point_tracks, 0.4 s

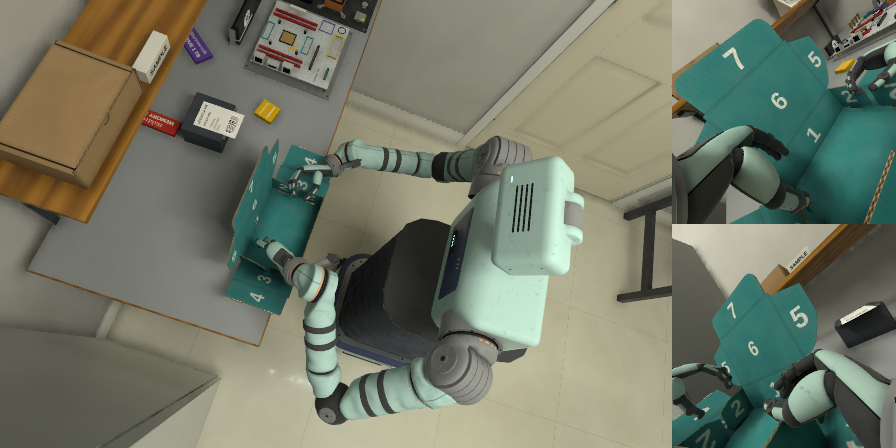R -95 -76 1144, -34 91 -23, -89 -39 -22, 14, tips 17 25 104, 17 53 105, 5 51 104. L -152 72 1057, -30 10 95, 72 68 15, 52, tips 13 -10 105, 18 -72 106, 4 -77 105. Base. Camera 1961, 19 -29 -94
0: (315.3, 154.9, 1.172)
1: (305.2, 197.0, 1.148)
2: (293.5, 191.8, 1.141)
3: (0.017, 0.025, 0.104)
4: (0.017, 0.053, 0.105)
5: (0.005, 0.051, 0.104)
10: (281.9, 250.1, 0.943)
11: (283.9, 261.9, 1.063)
12: (262.0, 242.4, 1.052)
13: (0.013, -0.010, 0.105)
14: (0.018, -0.072, 0.106)
15: (0.004, -0.077, 0.105)
base: (0.000, 0.000, 0.000)

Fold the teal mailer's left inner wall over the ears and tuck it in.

0: (314.7, 155.7, 1.177)
1: (305.2, 197.8, 1.152)
2: (292.4, 192.2, 1.145)
3: (0.013, 0.024, 0.104)
5: (0.003, 0.053, 0.105)
10: (269.0, 282.8, 0.889)
11: (268.6, 291.3, 1.009)
12: (249.5, 261.5, 0.995)
13: (0.013, -0.001, 0.104)
14: (0.017, -0.077, 0.105)
15: (0.004, -0.078, 0.105)
